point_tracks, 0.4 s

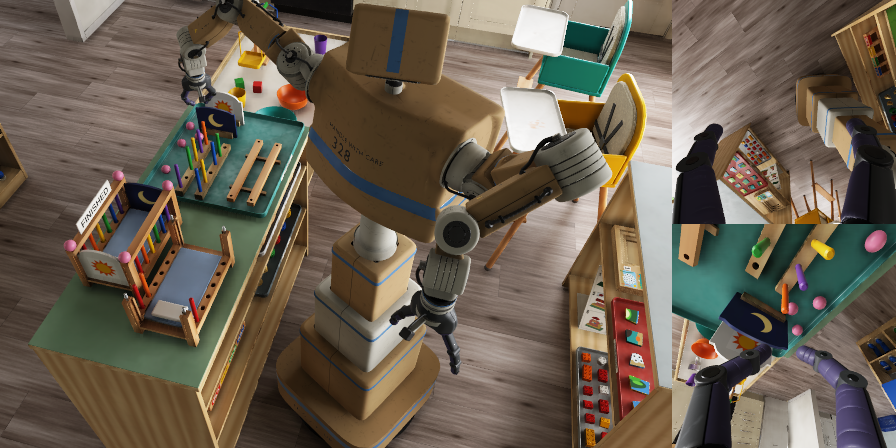R -461 -413 1945, -14 36 92, -95 21 -23, 25, tips 0 -21 146, 0 21 146. L 170 229 1108, -3 65 76, -72 -54 43, 126, tips 0 75 146, 0 -74 147. Base. Camera 1439, 4 -65 -76
0: (195.3, 79.6, 1.835)
1: (205.0, 99.4, 1.950)
2: (191.4, 101.6, 1.940)
3: (0.000, -0.021, 0.146)
4: (0.000, 0.021, 0.146)
10: (433.5, 308.6, 1.017)
11: (394.1, 318.9, 1.140)
12: (454.1, 366.9, 1.077)
13: (0.000, 0.075, 0.146)
14: (0.000, -0.074, 0.147)
base: (0.000, 0.000, 0.000)

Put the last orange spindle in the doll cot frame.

0: (197.9, 94.1, 1.876)
1: (207.1, 112.6, 1.992)
2: (193.9, 114.9, 1.982)
4: (0.000, 0.020, 0.146)
10: (433.3, 308.7, 1.017)
11: (393.9, 318.9, 1.140)
12: (453.9, 366.9, 1.077)
